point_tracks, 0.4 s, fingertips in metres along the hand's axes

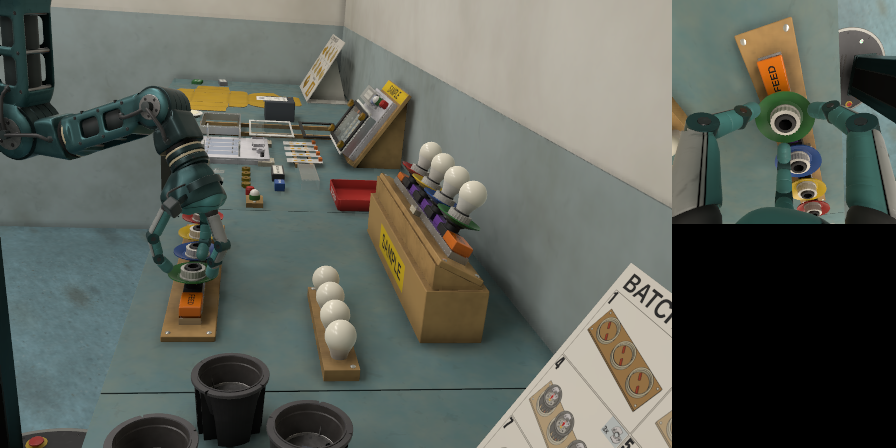R -226 59 1063, -7 94 34, -79 -27 56, 64, tips 0 -40 153, 35 20 153, -34 20 152. Base. Camera 1318, 7 -94 -34
0: (193.0, 188.1, 1.022)
1: (210.8, 268.2, 1.040)
2: (175.7, 252.6, 1.086)
3 thumb: (0.000, -0.040, 0.153)
4 index: (0.035, 0.020, 0.153)
5 middle: (-0.034, 0.020, 0.152)
base: (0.000, 0.000, 0.000)

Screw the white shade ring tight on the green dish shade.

0: (192.8, 190.1, 1.025)
1: (206.9, 268.3, 1.047)
2: (178.9, 255.9, 1.084)
3 thumb: (0.000, -0.028, 0.153)
4 index: (0.025, 0.014, 0.153)
5 middle: (-0.025, 0.015, 0.153)
